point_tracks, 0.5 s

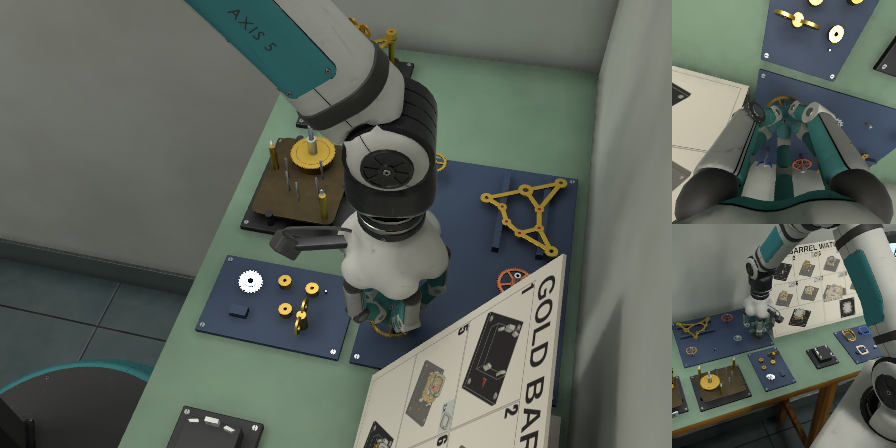R 58 87 775, 7 62 78, 79 -51 34, 3, tips 0 -9 146, 9 -3 146, 6 8 146, -6 8 145, -9 -3 146. Base. Camera 711, -6 -62 -78
0: (390.6, 236.1, 0.681)
1: (382.8, 312.9, 0.771)
2: (400.2, 300.5, 0.779)
3: (0.000, -0.009, 0.146)
4: (0.009, -0.003, 0.146)
5: (0.006, 0.008, 0.146)
6: (-0.006, 0.008, 0.145)
7: (-0.009, -0.003, 0.146)
base: (0.000, 0.000, 0.000)

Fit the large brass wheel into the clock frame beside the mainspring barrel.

0: (374.0, 186.0, 0.682)
1: (369.3, 267.6, 0.773)
2: (384.1, 257.4, 0.779)
3: (0.000, -0.005, 0.143)
4: (0.004, -0.001, 0.142)
5: (0.001, 0.002, 0.142)
6: (-0.002, 0.004, 0.142)
7: (-0.002, -0.001, 0.142)
